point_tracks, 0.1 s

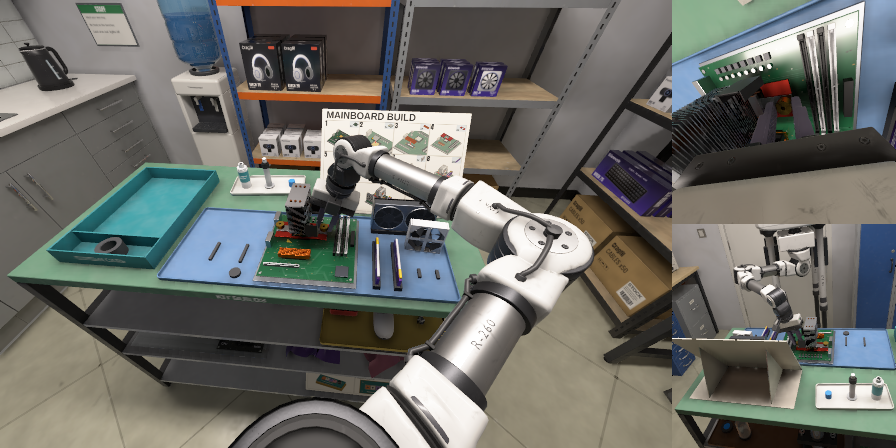R -30 2 700, -29 68 67, 95 31 9, 22. Base. Head -11 43. Camera 537, 0 -73 -68
0: (337.2, 189.1, 0.620)
1: (316.4, 221.2, 0.698)
2: (331.4, 226.1, 0.702)
base: (0.000, 0.000, 0.000)
head: (-0.197, 0.747)

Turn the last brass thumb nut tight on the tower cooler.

0: (336.6, 189.5, 0.620)
1: (318.4, 219.8, 0.706)
2: (328.7, 228.2, 0.695)
